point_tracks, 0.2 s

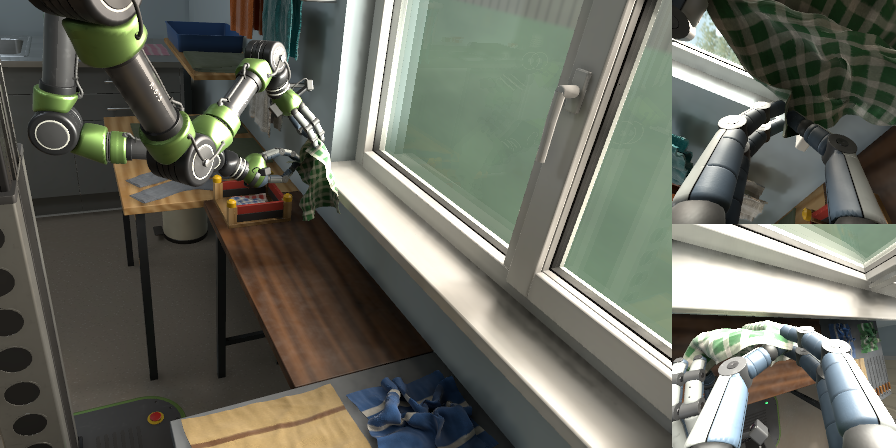R -51 -213 1326, 61 75 24, 38 -1 -93, 0, tips 0 -2 144, 12 4 146, -12 3 148. L -115 -173 1440, 86 -28 43, 15 94 32, 0, tips 0 10 146, 12 -6 147, -12 -5 148. Base. Camera 822, 10 -87 -48
0: (284.5, 99.7, 1.297)
1: (313.4, 139.0, 1.335)
2: (316.2, 137.7, 1.317)
3: (0.000, -0.002, 0.144)
4: (0.012, 0.004, 0.146)
5: (-0.012, 0.003, 0.148)
10: (252.2, 170.2, 1.389)
11: (293.5, 163.3, 1.443)
12: (292.2, 156.2, 1.437)
13: (0.000, 0.010, 0.146)
14: (0.012, -0.006, 0.147)
15: (-0.012, -0.005, 0.148)
base: (0.000, 0.000, 0.000)

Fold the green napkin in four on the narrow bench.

0: (282.2, 106.2, 1.298)
1: (312.0, 144.1, 1.340)
2: (315.5, 142.5, 1.323)
3: (0.000, 0.027, 0.124)
4: (0.012, -0.020, 0.132)
5: (-0.012, -0.024, 0.131)
10: (249.2, 164.4, 1.402)
11: (291.7, 163.0, 1.453)
12: (291.2, 155.8, 1.447)
13: (0.000, -0.022, 0.125)
14: (0.012, 0.022, 0.132)
15: (-0.012, 0.024, 0.131)
